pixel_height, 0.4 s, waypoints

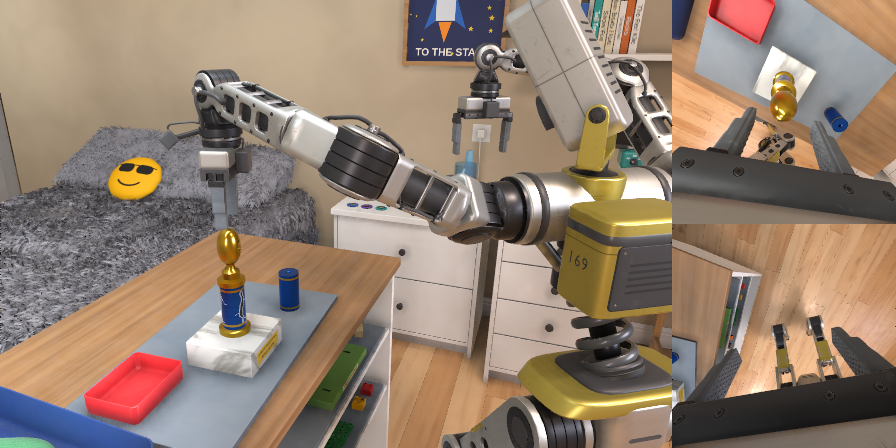R 345 242 1222, 0 100 0, 98 0 21, 110. L -187 280 836, 0 100 0, 5 0 100, 66. Base. Camera 568, 0 34 94, 100 0 0

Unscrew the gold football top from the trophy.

R479147326 L229254213500500500500 B500500500
